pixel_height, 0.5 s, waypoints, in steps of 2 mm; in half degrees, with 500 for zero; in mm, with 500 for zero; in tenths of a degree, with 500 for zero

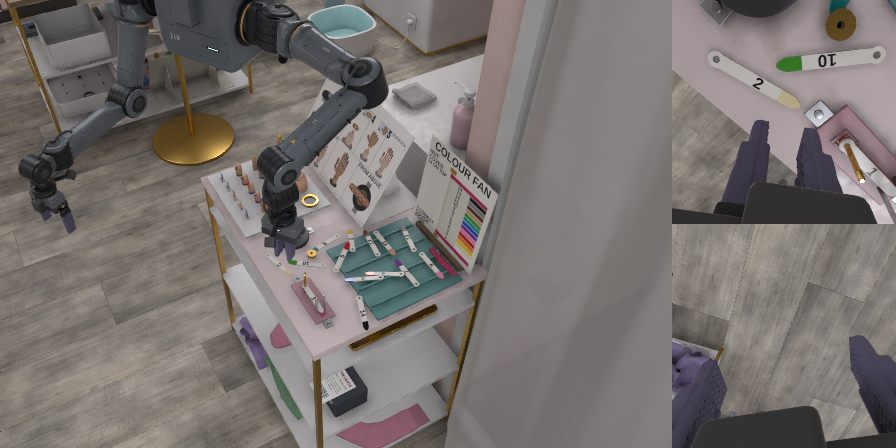R -838 1400 1386, 0 100 0, -86 0 51, 94. L -132 1232 1110, -1 100 2, 90 2 -43, 24. Base. Camera 2097, 0 71 70, 100 0 0

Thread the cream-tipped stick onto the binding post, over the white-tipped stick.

L279247430498598501500 B500500500
